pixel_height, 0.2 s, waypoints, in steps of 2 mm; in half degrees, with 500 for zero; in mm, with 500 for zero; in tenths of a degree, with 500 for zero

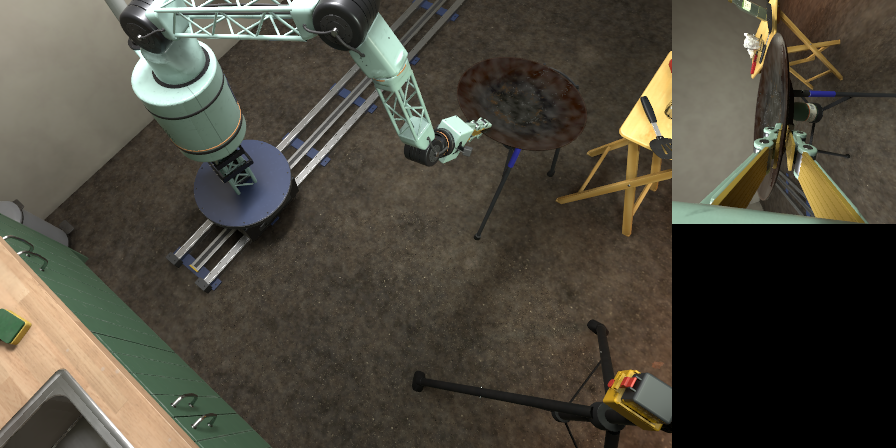R 391 1212 881, 69 47 55, -37 88 -29, 9. Base. Camera 1981, -9 91 40, 100 10 0

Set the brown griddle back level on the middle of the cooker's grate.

R481127382502500497491 B500500500
